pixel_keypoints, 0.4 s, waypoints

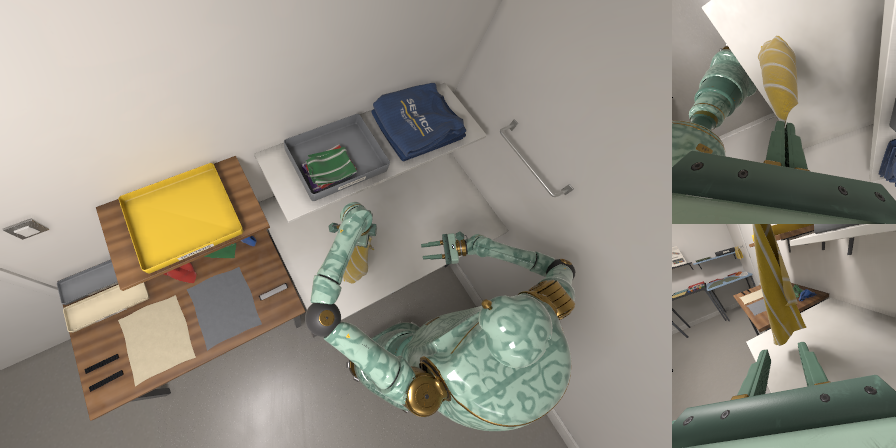R 354 109 1395, -96 13 24, -2 -92 39, 39. L 102 40 1190, 22 27 94, 19 -95 24, 2. Base. Camera 2344, 7 -39 -92

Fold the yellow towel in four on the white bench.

R619534505588547507587526507 L530499510535503511536517509 B500500500
